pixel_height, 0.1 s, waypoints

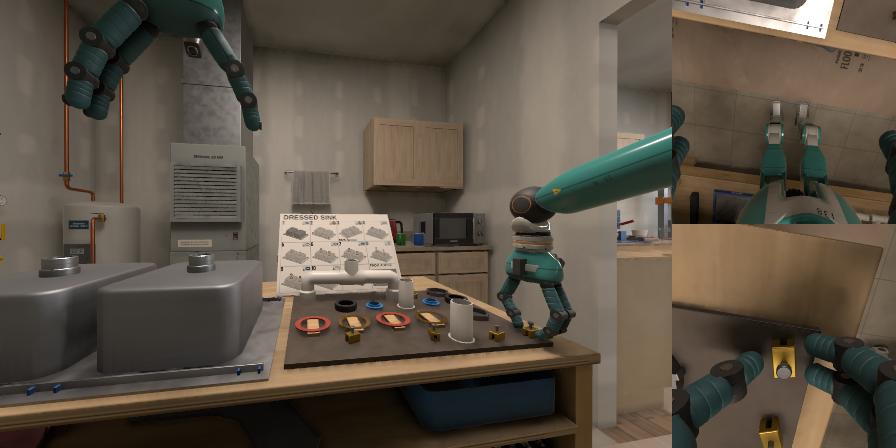R 380 198 443, -1 100 0, 34 1 -94, 27, tips 0 -23 145, 12 22 146, -12 22 146. L -166 -120 238, 0 100 0, 96 0 27, 126, tips 0 75 145, 12 -74 147, -12 -74 147. Base. Head -16 0. Camera 229, 0 0 100, 100 0 0

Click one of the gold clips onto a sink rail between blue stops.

R530325030500500500493t500504500i500497500m500496500 L176108348500500500500
